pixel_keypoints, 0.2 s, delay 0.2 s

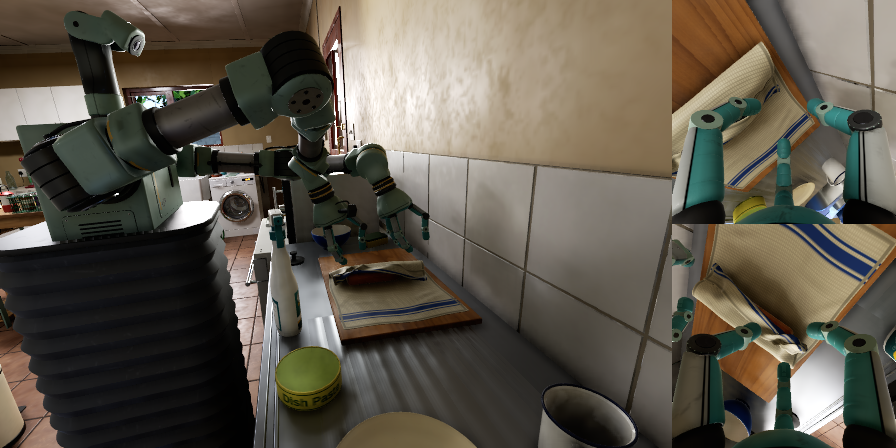R 29 69 796, 39 87 29, -91 41 -2, 60, tips 0 -38 147, 33 19 147, -33 19 146. L 201 48 830, 46 89 7, 89 -46 -1, 60, tips 0 38 147, 33 -19 146, -33 -19 146. Base. Camera 407, -7 -96 -27

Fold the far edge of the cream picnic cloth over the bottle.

R512493356550547379516575365t500500500i501500500m499500500 L527468484562522469530540499t500501500i501500501m499500500 B500500500
